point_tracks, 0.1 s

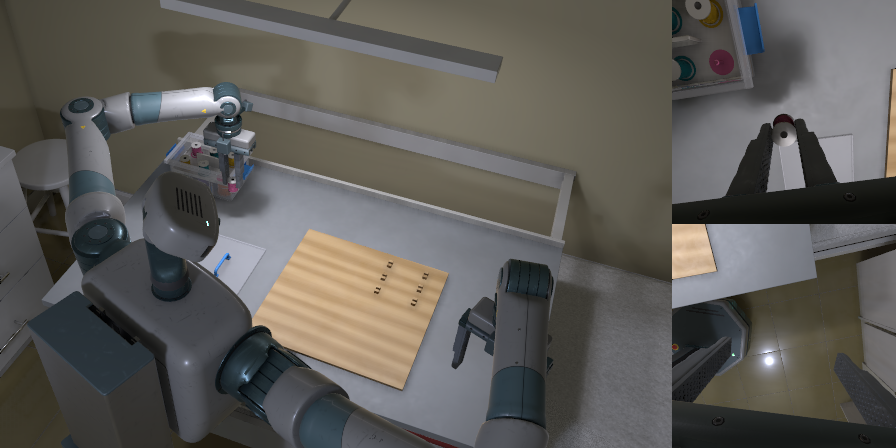R 273 279 1274, -5 72 69, 77 47 -44, 128. L -281 -118 1968, -4 73 68, 94 26 -23, 28. Base. Camera 1431, 4 -72 -69
0: (504.5, 339.6, 1.191)
1: (455.1, 358.0, 1.306)
2: (527.4, 405.7, 1.241)
10: (229.2, 144.2, 1.886)
11: (239.9, 181.9, 1.963)
12: (223.8, 177.5, 1.974)
base: (0.000, 0.000, 0.000)

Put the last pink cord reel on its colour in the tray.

10: (221.7, 128.3, 1.936)
11: (227.8, 164.2, 2.016)
12: (221.3, 162.4, 2.021)
